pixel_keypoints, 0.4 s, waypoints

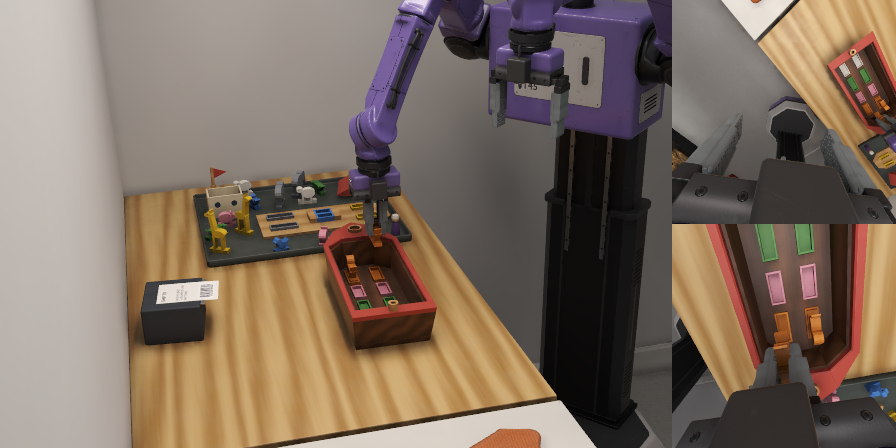R 80 8 1936, 4 91 40, -98 11 -15, 15. L 307 -161 1542, 4 91 41, -78 -22 59, 94. Base. Camera 1739, -4 -91 -41

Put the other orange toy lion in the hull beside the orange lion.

R537454511544535510534537511 L692239500 B500500500
